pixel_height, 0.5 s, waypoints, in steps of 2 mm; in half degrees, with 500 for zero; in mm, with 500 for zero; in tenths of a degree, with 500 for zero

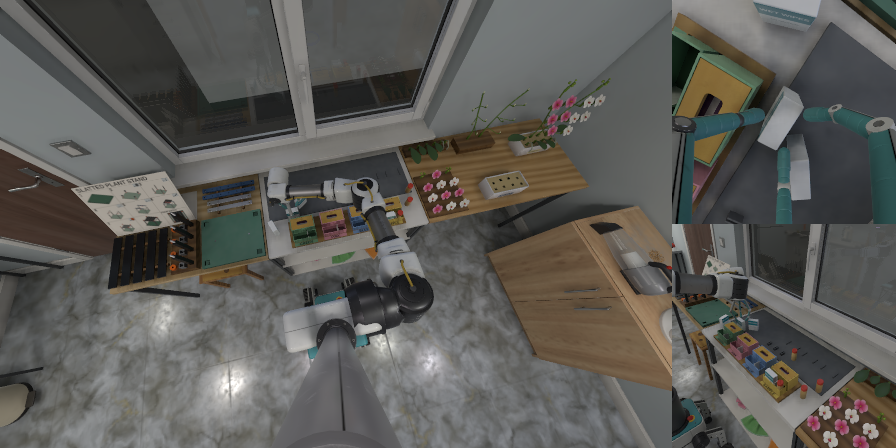R -237 1081 502, 0 100 0, -26 0 97, 51, tips 0 -32 199, 28 16 199, -27 16 200. Base. Camera 1930, 0 93 36, 100 0 0

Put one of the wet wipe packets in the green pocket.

R291208422500499500500t500500500i500500500m500500500 B500501500
